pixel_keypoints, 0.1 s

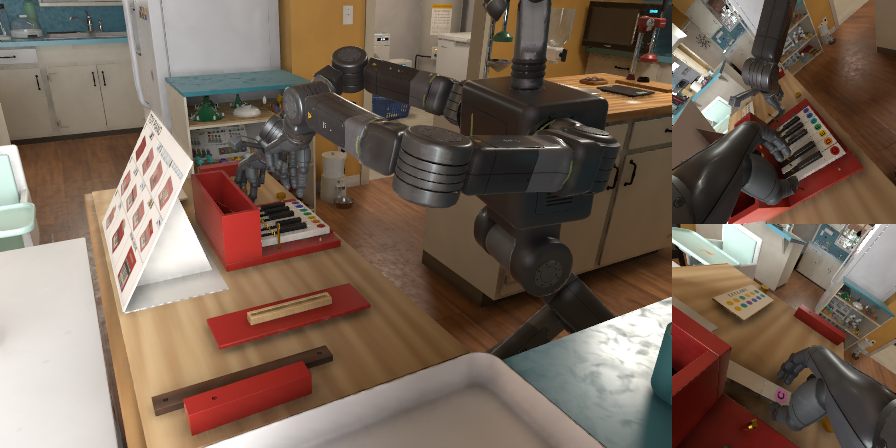R -235 -69 1387, -15 93 33, -54 -36 76, 33, tips 15 22 124, 24 70 125, 6 71 125, -10 40 66, -21 39 60. L -85 -78 1102, -1 91 42, 46 38 -80, 30, tips 16 -24 125, 23 -69 125, 6 -69 125, -10 -40 67, -21 -39 59. Base. Camera 1416, 1 -91 -42

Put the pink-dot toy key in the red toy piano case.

R416395499415466501407458497t500500500i500500500m500500499r500500500l500500500 L457358500464449498453436502t500500500i500500500m500500500r500500500l500500500 B500500500
